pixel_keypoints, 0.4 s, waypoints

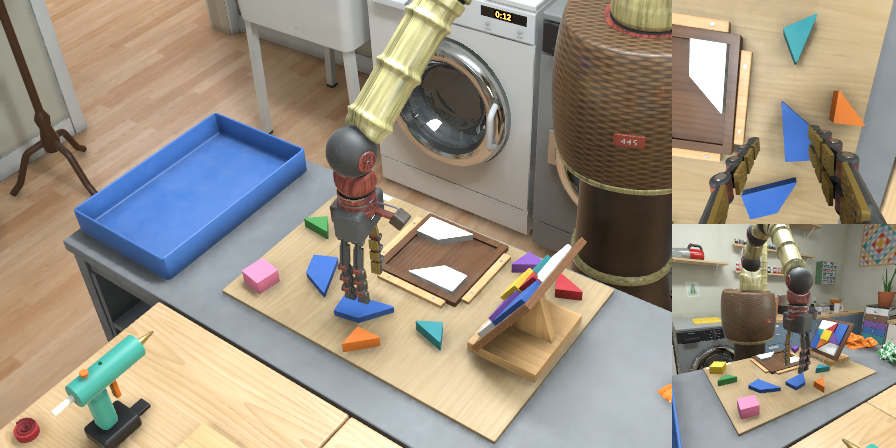R 54 95 1612, 11 75 65, -48 61 -63, 63. Camera 1194, -10 -76 -64

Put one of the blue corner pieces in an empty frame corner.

R515519496532573496512619495
